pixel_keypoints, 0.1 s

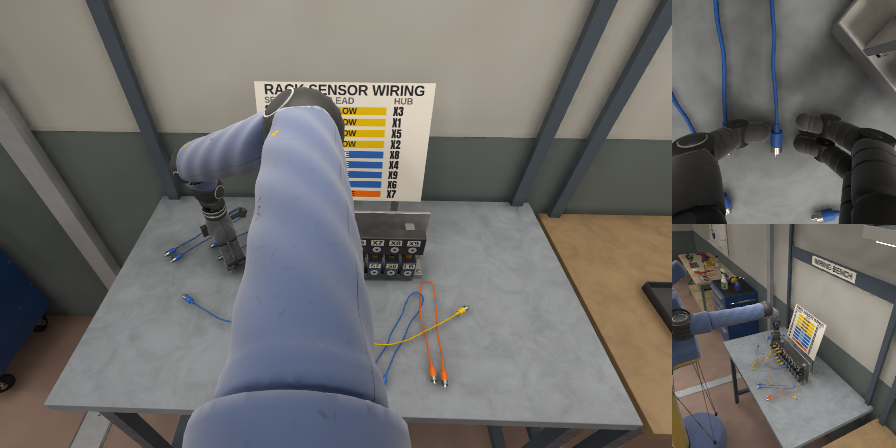R -321 101 1116, 1 72 69, 57 56 -59, 28, tips 0 -27 158, 15 23 160, -15 23 160. Base. Camera 853, 0 -72 -70

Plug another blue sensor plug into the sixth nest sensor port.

R385507502391544498396555505t500509496i500494497m500494497 B500500500
